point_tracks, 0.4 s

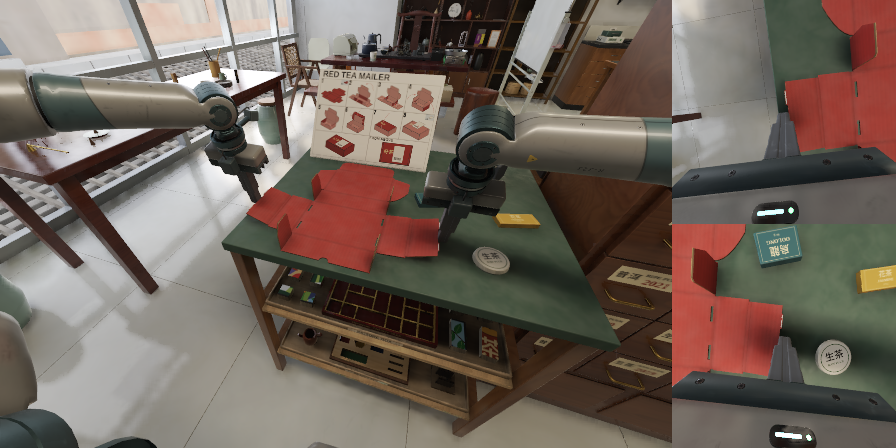R 245 26 578, 11 59 80, 94 20 -27, 0. L -221 -74 695, 4 58 81, 96 21 -20, 0. Base. Head 13 41. Camera 433, 0 -76 -65
0: (457.2, 199.5, 0.482)
1: (437.9, 233.5, 0.581)
2: (447.1, 235.4, 0.575)
10: (239.2, 162.0, 0.598)
11: (257.8, 196.8, 0.693)
12: (251.3, 195.4, 0.697)
base: (0.000, 0.000, 0.000)
head: (0.220, 0.707)

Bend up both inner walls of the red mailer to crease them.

0: (454.4, 175.3, 0.454)
1: (430.4, 214.2, 0.555)
2: (439.9, 216.4, 0.551)
10: (241.0, 142.8, 0.561)
11: (263.5, 182.6, 0.653)
12: (256.8, 181.6, 0.659)
head: (0.222, 0.708)
